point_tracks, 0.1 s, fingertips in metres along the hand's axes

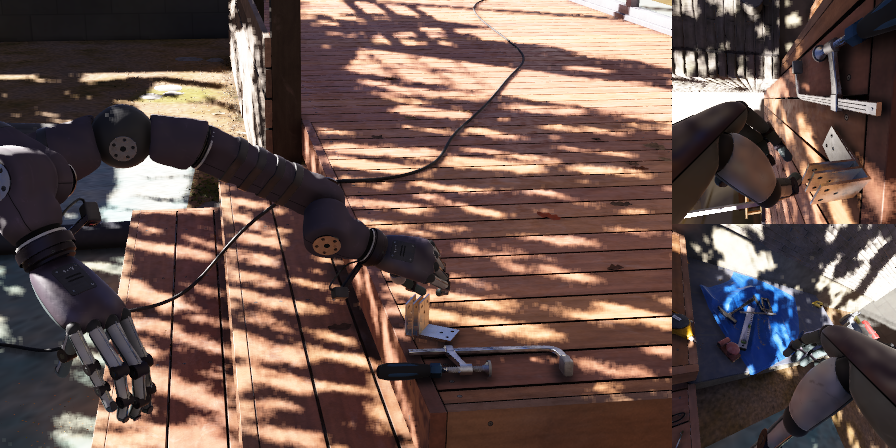R -264 181 1148, -1 95 33, 79 20 -57, 114, tips 15 -24 137, 21 109 141, 4 109 141, -13 110 136, -28 111 118. L 166 118 1810, 39 42 82, -90 -3 44, 5, tips 15 -26 139, 15 -58 141, 7 -35 79, -9 -32 70, -23 -32 63. Camera 942, 1 -95 -33
0: (92.2, 285.4, 1.109)
1: (61.2, 367.4, 1.186)
2: (140.6, 402.7, 1.109)
3 thumb: (0.015, -0.024, 0.137)
4 index: (0.021, 0.109, 0.141)
5 middle: (0.004, 0.109, 0.141)
6 ring: (-0.013, 0.110, 0.136)
7 little: (-0.028, 0.111, 0.118)
10: (406.0, 263.6, 1.711)
11: (422.1, 289.4, 1.815)
12: (435.6, 290.2, 1.804)
13 thumb: (0.015, -0.026, 0.139)
14 index: (0.015, -0.058, 0.141)
15 middle: (0.007, -0.035, 0.079)
16 ring: (-0.009, -0.032, 0.070)
17 little: (-0.023, -0.032, 0.063)

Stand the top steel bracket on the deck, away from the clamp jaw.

0: (92.0, 285.6, 1.108)
1: (61.2, 367.7, 1.186)
2: (140.6, 402.9, 1.109)
10: (405.7, 269.0, 1.713)
11: (422.0, 294.6, 1.817)
12: (435.2, 295.5, 1.806)
13 thumb: (0.016, -0.026, 0.140)
14 index: (0.015, -0.058, 0.140)
